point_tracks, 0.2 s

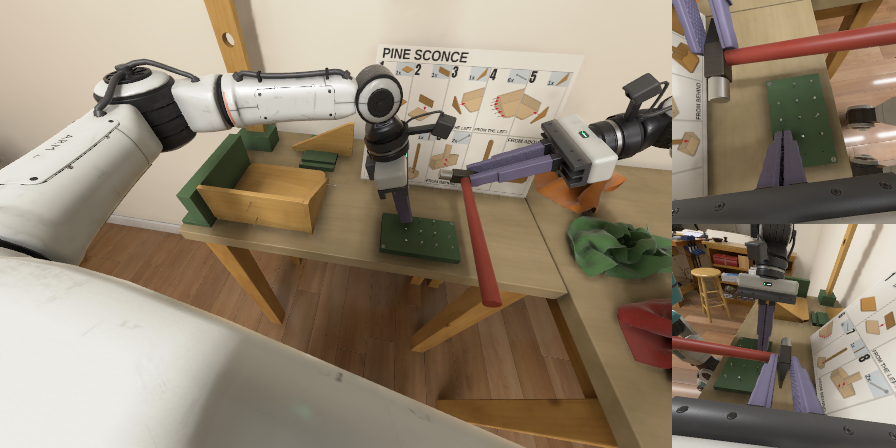R 276 -98 447, -85 19 49, 17 -78 61, 21. L 152 -19 493, 37 62 69, -19 78 -60, 2. Base. Head 20 52. Camera 416, 0 -62 -79
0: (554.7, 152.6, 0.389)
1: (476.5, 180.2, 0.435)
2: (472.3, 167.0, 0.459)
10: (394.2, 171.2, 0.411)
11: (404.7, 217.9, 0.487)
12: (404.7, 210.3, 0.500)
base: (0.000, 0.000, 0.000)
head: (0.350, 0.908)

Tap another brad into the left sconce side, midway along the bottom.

0: (555.0, 152.4, 0.388)
1: (475.7, 176.6, 0.440)
2: (473.5, 170.1, 0.452)
10: (395.1, 163.9, 0.398)
11: (405.5, 212.8, 0.475)
12: (405.5, 205.7, 0.488)
head: (0.348, 0.908)
